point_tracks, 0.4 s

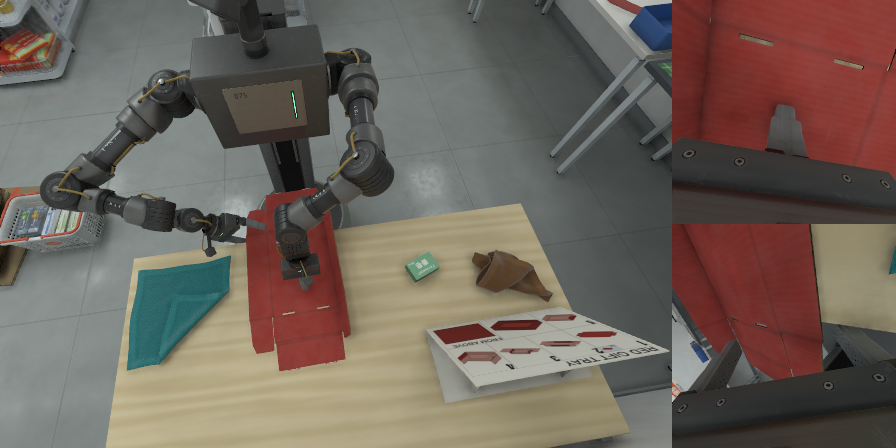R -283 34 1070, 71 22 67, -68 43 59, 110. L -97 193 1002, 7 70 71, -99 16 -5, 0. Base. Camera 995, -2 -45 -89
0: (216.4, 225.4, 0.990)
1: (261.3, 224.8, 1.031)
2: (241.0, 240.6, 1.108)
10: (298.4, 260.5, 0.917)
11: (301.1, 284.7, 1.001)
12: (307.4, 283.7, 1.002)
base: (0.000, 0.000, 0.000)

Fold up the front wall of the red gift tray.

0: (220.6, 224.9, 0.991)
1: (265.3, 224.3, 1.032)
2: (244.8, 240.1, 1.109)
10: (298.9, 261.3, 0.924)
11: (301.5, 285.3, 1.009)
12: (307.8, 284.2, 1.010)
